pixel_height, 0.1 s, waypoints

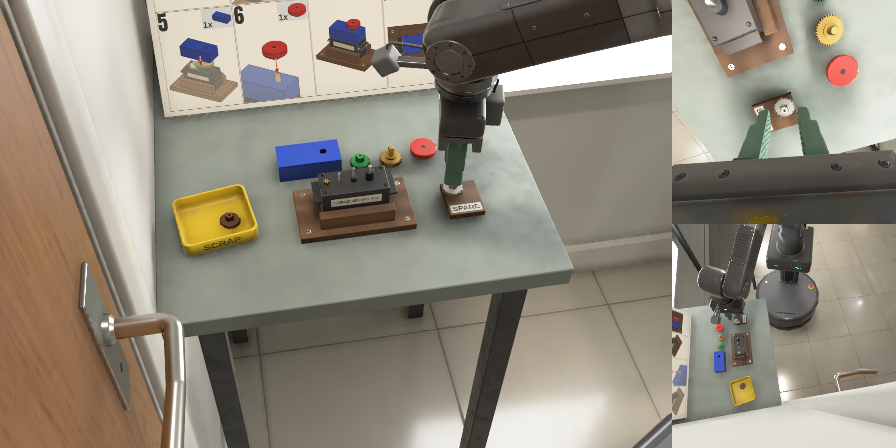R 129 687 692, 0 100 0, 10 0 99, 28. Camera 739, -1 75 66, 100 2 0

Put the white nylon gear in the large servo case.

R452169044
